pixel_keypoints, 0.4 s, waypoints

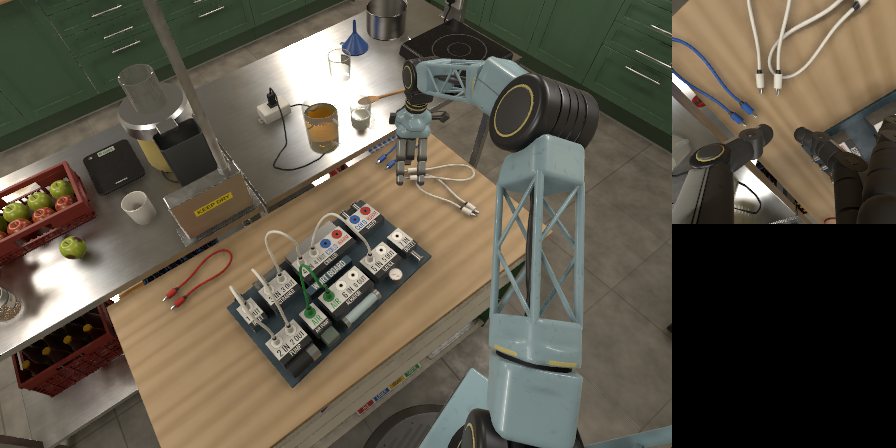R 211 -217 1249, -2 56 83, 2 83 -56, 27, tips 0 -26 176, 30 122 159, 0 24 178, -30 122 159. Base. Camera 1087, -7 -55 -83

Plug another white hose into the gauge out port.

R571374549566409543566421548t500500500i500503497m500501501r500503497
